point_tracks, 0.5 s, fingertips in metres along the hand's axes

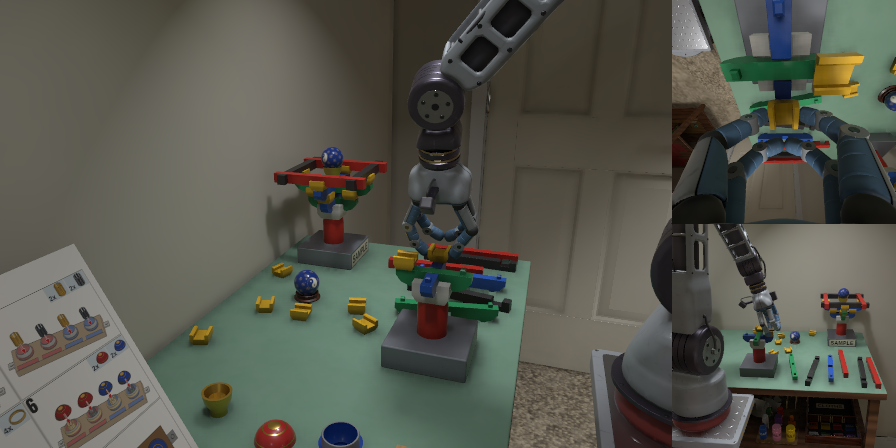R 171 29 883, 13 81 57, -93 -9 35, 30, tips 18 -23 147, 18 23 147, -18 7 141, -18 -8 141. Base. Camera 1263, -2 -95 -32
0: (439.1, 177.2, 0.814)
1: (456.7, 242.6, 0.874)
2: (425.6, 239.3, 0.891)
3 thumb: (0.018, -0.023, 0.147)
4 index: (0.018, 0.023, 0.147)
5 middle: (-0.018, 0.007, 0.141)
6 ring: (-0.018, -0.008, 0.141)
base: (0.000, 0.000, 0.000)

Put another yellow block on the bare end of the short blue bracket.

0: (439.1, 177.2, 0.814)
1: (461.8, 243.1, 0.871)
2: (420.6, 238.7, 0.894)
3 thumb: (0.018, -0.031, 0.147)
4 index: (0.018, 0.031, 0.146)
5 middle: (-0.018, 0.027, 0.146)
6 ring: (-0.018, -0.028, 0.146)
